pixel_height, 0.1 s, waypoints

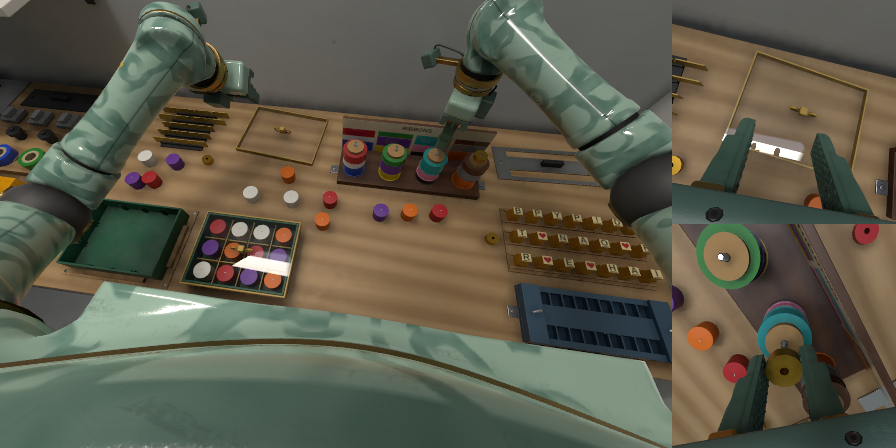R 227 421 402, -1 100 -1, 45 2 89, 27. L -199 387 485, 9 82 57, 99 -1 -14, 47. Base. Camera 568, 0 90 43, 100 0 0

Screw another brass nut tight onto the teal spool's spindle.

R441143131500501499491 L241095182 B500501499
